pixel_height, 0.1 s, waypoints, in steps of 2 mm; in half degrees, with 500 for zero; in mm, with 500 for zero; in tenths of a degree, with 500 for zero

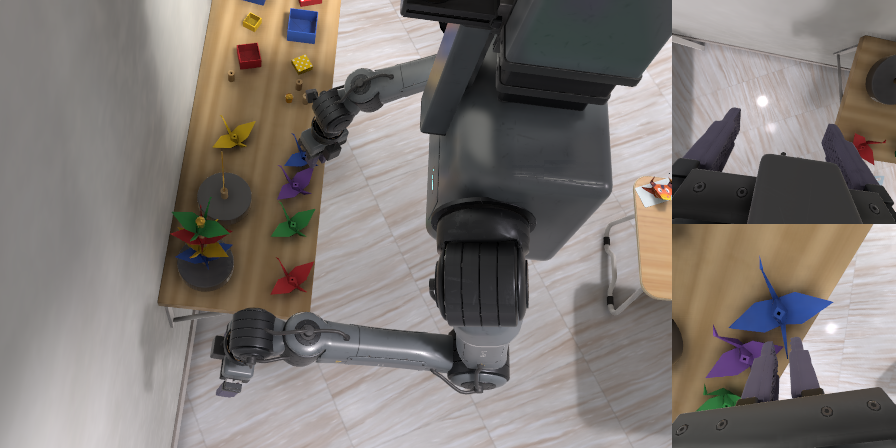R 115 1624 883, -9 100 2, 84 7 53, 17. L -49 1455 367, -20 98 2, 8 0 100, 94. Base. Camera 2484, 9 91 41, 100 -10 0

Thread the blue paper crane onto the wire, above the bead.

R313164414500499501500 L228363515499500499500 B500501500
